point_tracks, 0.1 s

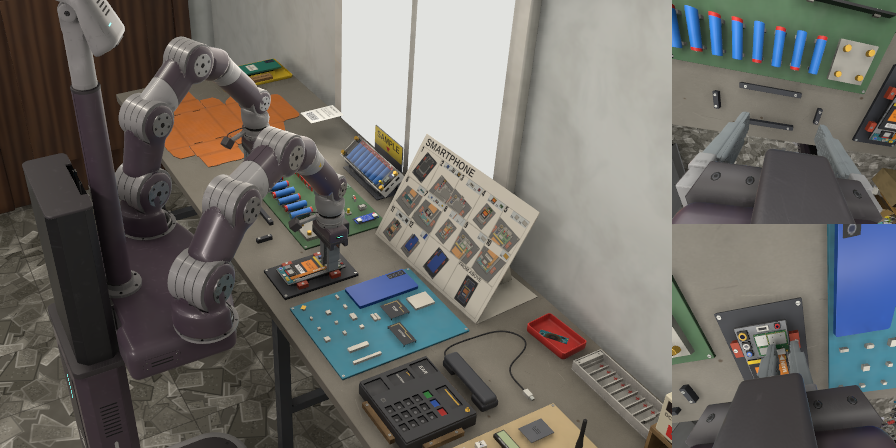R -15 94 2156, -1 82 57, 48 51 -72, 19. L -204 -126 2298, 0 82 57, 46 51 -72, 94. Base. Camera 1354, 0 -82 -58
0: (328.9, 221.4, 2.087)
1: (325.1, 256.9, 2.169)
2: (332.5, 265.4, 2.142)
10: (255.5, 135.3, 2.229)
11: (266.5, 185.5, 2.257)
12: (249.1, 165.1, 2.339)
base: (0.000, 0.000, 0.000)

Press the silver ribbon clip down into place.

0: (330.2, 222.8, 2.081)
1: (326.3, 258.5, 2.164)
2: (333.8, 266.9, 2.136)
10: (255.6, 135.3, 2.229)
11: (266.5, 185.6, 2.257)
12: (249.2, 165.2, 2.339)
